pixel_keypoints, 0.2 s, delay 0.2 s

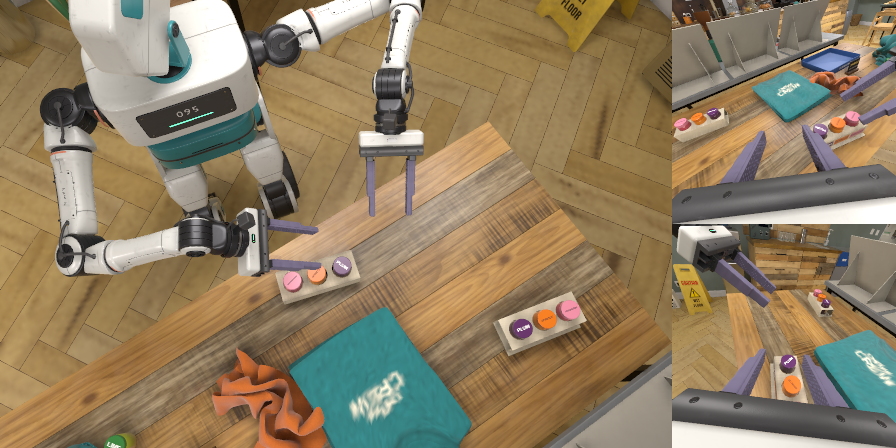R -51 52 1087, 82 11 57, 9 95 -31, 68. L 117 -31 1084, 3 96 29, -100 3 -1, 67. Base. Camera 1220, 0 -31 -95

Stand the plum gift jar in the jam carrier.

R424525495472503495475562495 L553394500 B500500500
